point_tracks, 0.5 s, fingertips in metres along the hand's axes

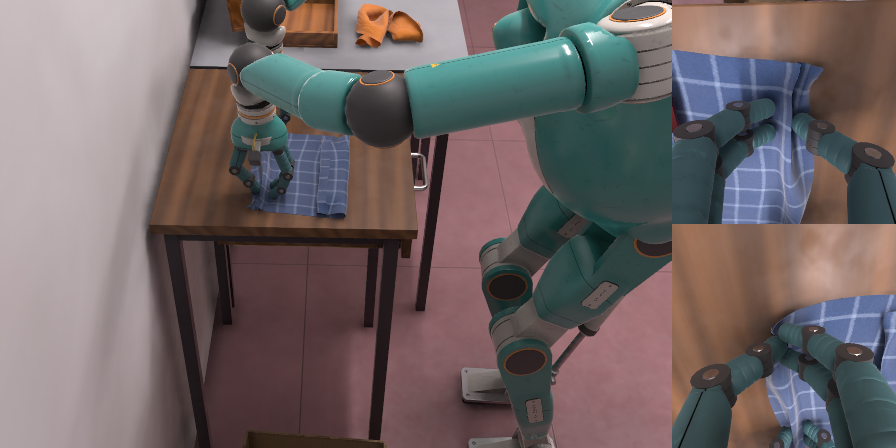R -120 -174 1506, -1 73 68, 100 6 -4, 0, tips 0 -6 146, 12 4 147, -12 2 147. L -121 -64 1414, 2 73 68, -100 -4 7, 12, tips 0 15 145, 12 -15 146, -12 -14 147. Base. Camera 1693, 2 -73 -68
0: (265.3, 69.3, 1.425)
1: (262.7, 126.2, 1.507)
2: (273.8, 126.8, 1.506)
3 thumb: (0.000, -0.006, 0.146)
4 index: (0.012, 0.004, 0.147)
5 middle: (-0.012, 0.002, 0.147)
10: (257.7, 127.6, 1.332)
11: (254.1, 185.0, 1.415)
12: (273.2, 185.6, 1.412)
13 thumb: (0.000, 0.015, 0.145)
14 index: (0.012, -0.015, 0.146)
15 middle: (-0.012, -0.014, 0.147)
base: (0.000, 0.000, 0.000)

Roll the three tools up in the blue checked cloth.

0: (265.1, 69.2, 1.425)
1: (262.5, 126.1, 1.506)
2: (273.6, 126.7, 1.506)
3 thumb: (0.000, 0.008, 0.138)
4 index: (0.012, -0.006, 0.142)
5 middle: (-0.012, -0.010, 0.141)
10: (261.2, 129.5, 1.333)
11: (261.6, 186.9, 1.415)
12: (273.3, 187.2, 1.414)
13 thumb: (0.000, 0.008, 0.146)
14 index: (0.012, -0.007, 0.146)
15 middle: (-0.012, -0.004, 0.147)
